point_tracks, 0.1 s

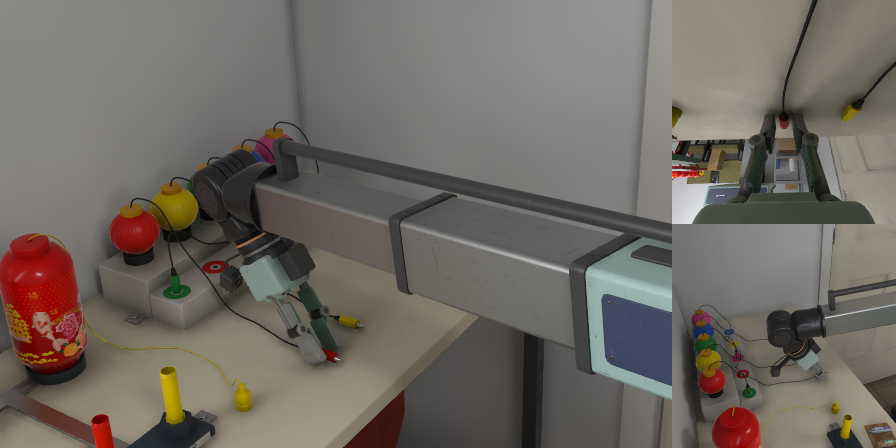R -19 150 1297, 48 87 10, 57 -40 72, 22. Camera 733, -6 -89 -45
0: (272.5, 260.2, 1.285)
1: (309.7, 351.9, 1.282)
2: (329.2, 335.6, 1.312)

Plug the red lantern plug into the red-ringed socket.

0: (272.6, 261.7, 1.285)
1: (314.5, 349.5, 1.290)
2: (324.9, 340.7, 1.306)
